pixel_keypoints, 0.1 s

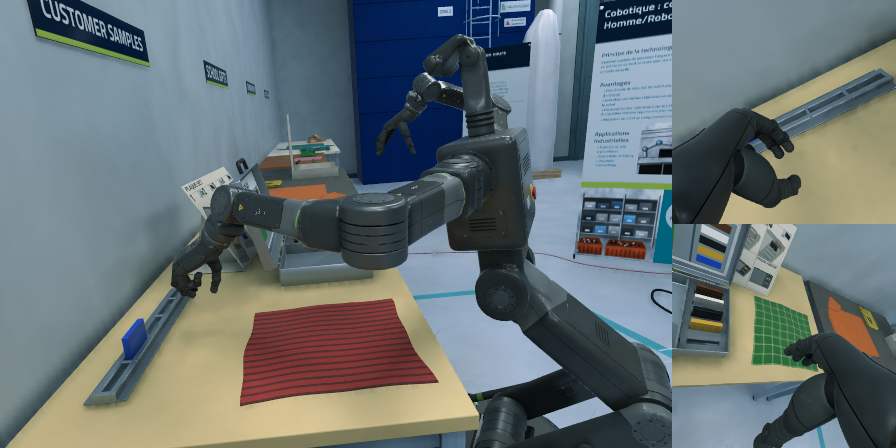R 199 -243 1409, 7 96 26, -88 -6 47, 96, tips 15 -12 123, 21 106 124, 4 106 125, -13 107 122, -28 104 102. L -279 135 886, 5 86 51, 99 -9 5, 28, tips 15 -26 124, 24 -68 126, 6 -68 125, -10 -40 66, -21 -39 60. Base. Camera 1245, -7 -96 -26

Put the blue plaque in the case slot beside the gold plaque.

R557335500t500500500 L321535461350607463324611463t500500500i500500500m500500500r500500500l501500499
